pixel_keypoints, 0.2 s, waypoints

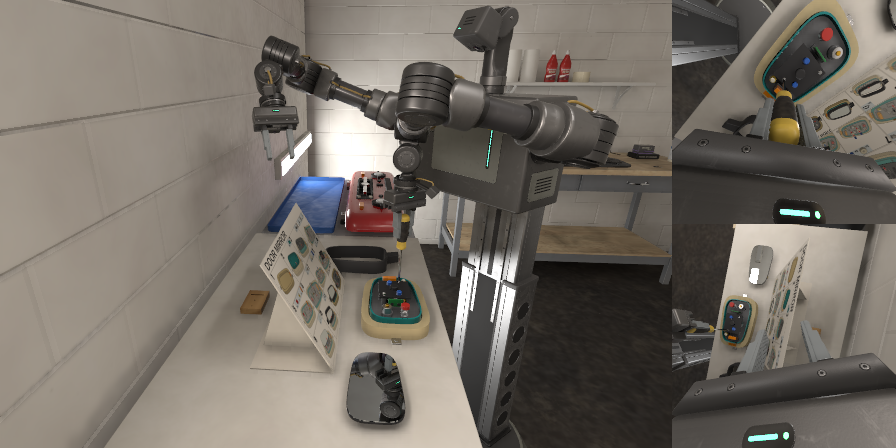R -140 -176 997, 17 97 -17, -95 11 -30, 46. L 184 22 1089, -1 94 34, -86 17 -47, 29. Base. Camera 625, 0 -94 -35

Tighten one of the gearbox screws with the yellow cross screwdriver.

R437330500457394500431396500 L568450499561513509568512491 B500500500
